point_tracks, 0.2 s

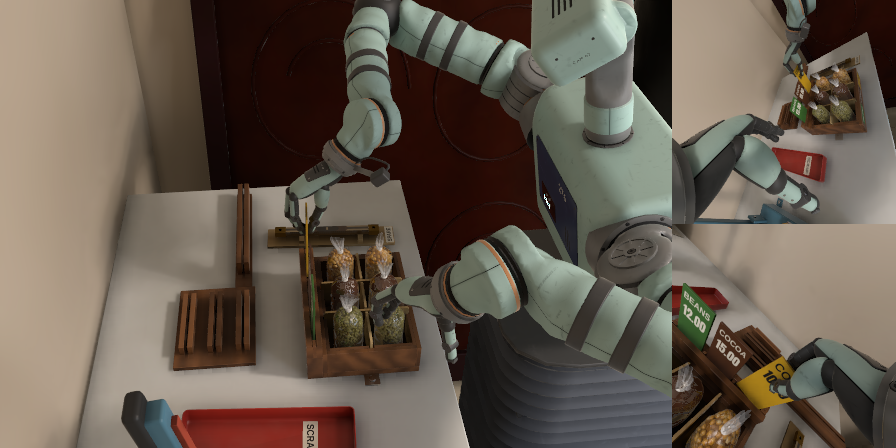R -47 5 1178, -5 83 55, -98 6 -19, 0, tips 13 34 105, 18 46 105, 3 44 106. L 97 133 879, -1 76 65, 77 42 -48, 81, tips 13 10 103, 18 -89 104, 3 -89 106. Base. Camera 923, 0 -76 -65
0: (308.2, 160.9, 1.111)
1: (311.8, 225.7, 1.180)
2: (299.6, 226.4, 1.176)
3: (0.013, 0.034, 0.105)
4: (0.018, 0.046, 0.105)
5: (0.003, 0.044, 0.106)
10: (423.9, 261.2, 0.801)
11: (450.6, 354.3, 0.855)
12: (382.0, 313.2, 0.903)
13: (0.013, 0.010, 0.103)
14: (0.018, -0.089, 0.104)
15: (0.003, -0.089, 0.106)
base: (0.000, 0.000, 0.000)

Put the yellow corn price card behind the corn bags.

0: (309.1, 170.7, 1.103)
1: (312.2, 231.8, 1.179)
2: (300.0, 232.7, 1.175)
3: (0.013, 0.046, 0.101)
4: (0.018, 0.039, 0.103)
5: (0.004, 0.038, 0.103)
10: (423.8, 261.4, 0.801)
11: (450.5, 354.5, 0.855)
12: (381.9, 313.4, 0.903)
13: (0.013, 0.010, 0.104)
14: (0.018, -0.089, 0.105)
15: (0.004, -0.089, 0.106)
